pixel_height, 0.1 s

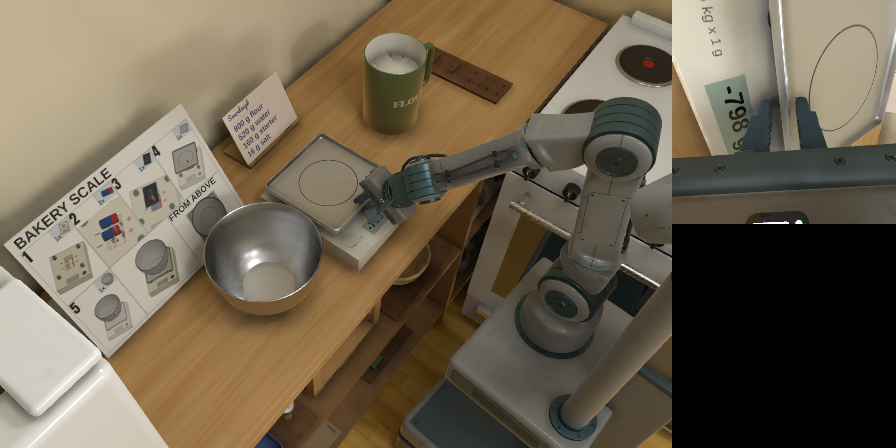R 60 1106 834, -46 81 37, -64 -59 49, 22. Camera 1182, 0 82 58, 100 0 0

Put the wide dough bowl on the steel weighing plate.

R364203076500500500500
